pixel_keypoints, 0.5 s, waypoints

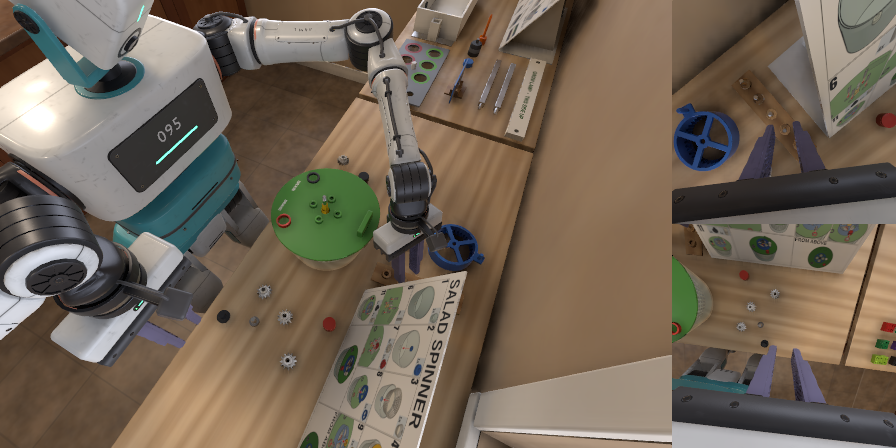R -220 149 476, 1 51 86, -45 77 -45, 25. L 155 106 727, 14 67 73, -83 48 -27, 30. Base. Camera 745, -1 -51 -86

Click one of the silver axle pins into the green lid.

R303614500 L567529542 B500500500
